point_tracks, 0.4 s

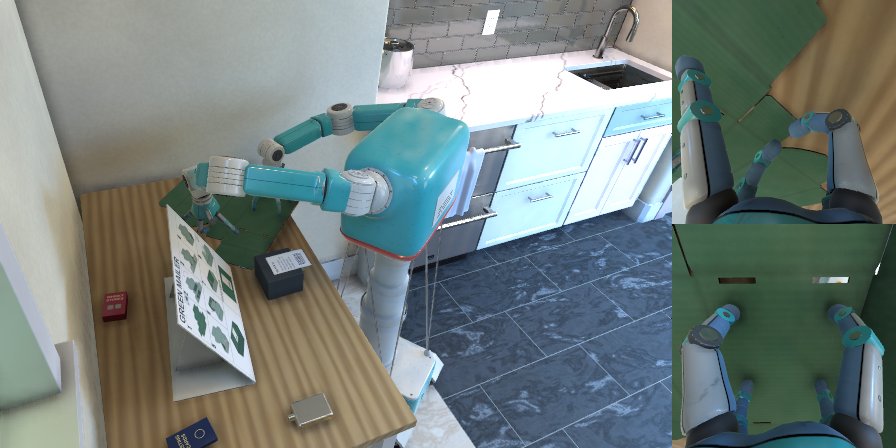R -228 -72 1774, -7 79 62, 46 57 -68, 118, tips 0 -66 123, 66 0 123, 0 66 124, -65 0 123. L -405 10 1606, -1 68 73, -30 69 -65, 16, tips 0 16 110, 94 0 111, 0 -13 109, -94 0 110. Base. Camera 1870, 7 -78 -62
0: (270.5, 174.1, 1.700)
1: (263.8, 192.4, 1.821)
2: (278.3, 213.6, 1.727)
3: (0.000, -0.066, 0.123)
4: (0.066, 0.000, 0.123)
5: (0.000, 0.066, 0.124)
6: (-0.065, 0.000, 0.123)
10: (202.2, 199.4, 1.518)
11: (206.5, 230.1, 1.594)
12: (211.7, 222.3, 1.618)
13: (0.000, 0.016, 0.110)
14: (0.094, 0.000, 0.111)
15: (0.000, -0.013, 0.109)
16: (-0.094, 0.000, 0.110)
base: (0.000, 0.000, 0.000)

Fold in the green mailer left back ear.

0: (270.5, 176.9, 1.707)
1: (263.9, 194.8, 1.828)
2: (278.3, 216.1, 1.734)
6: (-0.066, 0.000, 0.123)
10: (202.6, 202.0, 1.524)
11: (206.6, 233.0, 1.599)
12: (212.4, 224.2, 1.625)
13: (0.000, 0.017, 0.111)
14: (0.097, 0.000, 0.108)
15: (0.000, -0.017, 0.111)
16: (-0.097, 0.000, 0.109)
